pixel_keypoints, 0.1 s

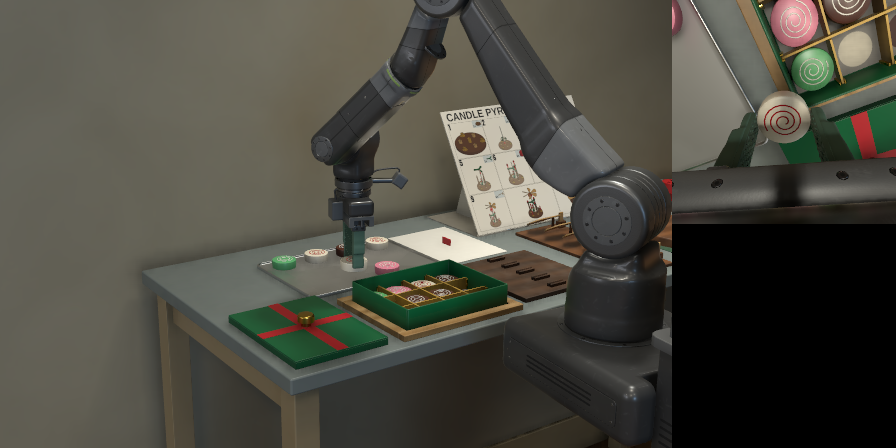R 33 61 1862, 0 96 29, 25 28 -93, 50. Base. Camera 685, -1 -96 -29

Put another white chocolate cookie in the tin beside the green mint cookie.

R537463480532550480541566482 B500500500
